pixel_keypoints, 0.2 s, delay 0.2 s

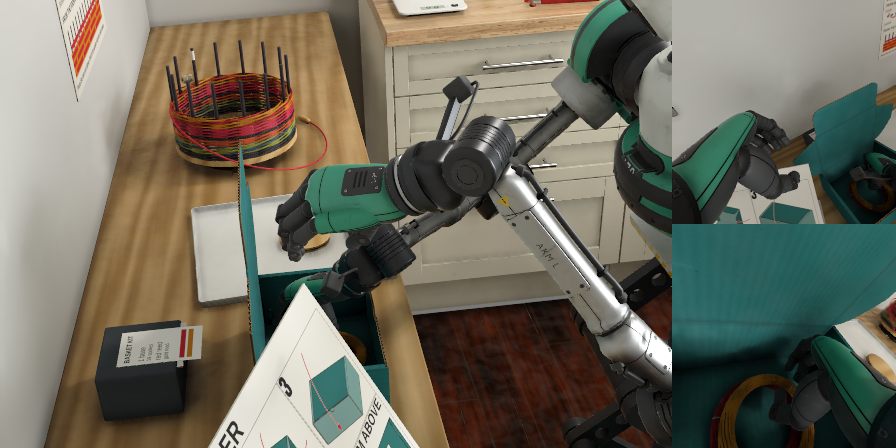R -53 179 1349, -14 91 40, -83 -33 45, 15, tips 17 25 106, 17 68 108, 7 44 74, -10 40 65, -21 40 59. L -8 11 982, -19 56 81, 97 24 6, 39, tips 15 -20 124, 21 -73 125, 4 -73 125, -12 -74 122, -27 -76 109. Base. Camera 856, -6 -86 -51

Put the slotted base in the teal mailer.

R485498476493625471455600483t498476517i498524518m500500500r500500501l500499501 L514412500520525500463503500t500501500i500500500m500500500r500500500l499500500 B500500500
